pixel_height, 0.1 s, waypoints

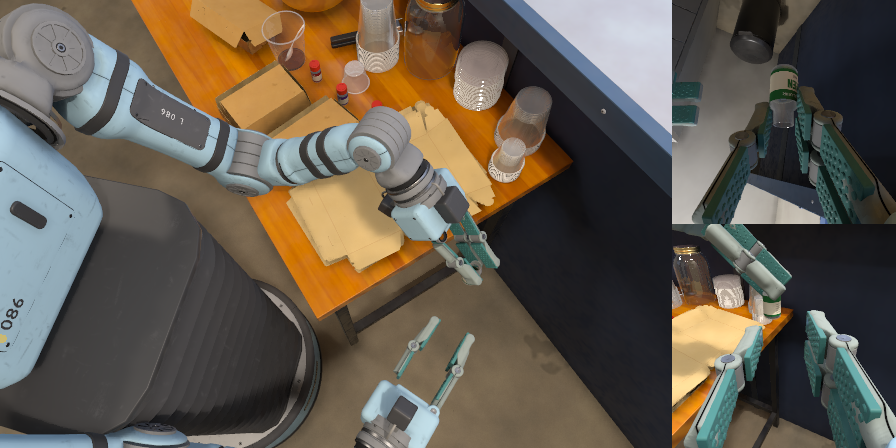R 82 668 107, 56 14 81, 82 0 -57, 35. L 128 651 206, 54 70 -47, 54 14 83, 20. Camera 860, -9 92 39, 100 10 0

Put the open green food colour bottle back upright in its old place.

R445338192500499500500 L473247197502494499481
